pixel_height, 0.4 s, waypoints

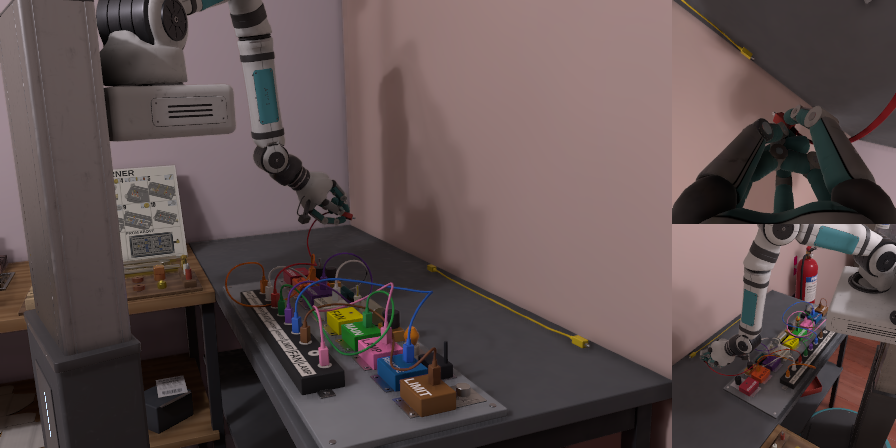R 8 285 1571, 66 63 39, -28 -28 92, 15, tips 0 11 130, 13 -4 147, -14 -19 85, -8 10 146, 15 8 111. Base. Camera 445, -1 19 98, 100 4 0

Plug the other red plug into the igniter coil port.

R333209173532550510497t500507492i493505496m501502508r508494494l504499492 B500500500
